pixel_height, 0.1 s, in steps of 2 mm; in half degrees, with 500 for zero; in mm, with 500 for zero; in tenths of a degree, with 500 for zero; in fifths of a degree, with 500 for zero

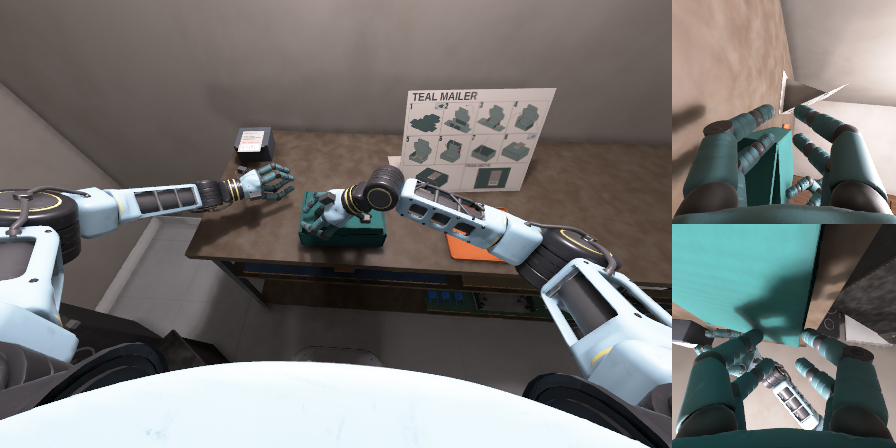R -62 470 326, -69 70 16, -9 14 -99, 39, tips 18 -29 131, 19 26 131, -19 21 130, -19 -19 130. L -146 492 486, 87 20 45, 17 -98 10, 19, tips 18 18 131, 19 -18 131, -19 -18 131, -19 18 131. Base. Head 4 56. Camera 1378, 0 83 55, 100 0 0

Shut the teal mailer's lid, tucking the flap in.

R310222450479500502493t500504500i500496499m500503501r500495501 L264177448504465489499t500501500i500500500m500500500r500500500 B500500500
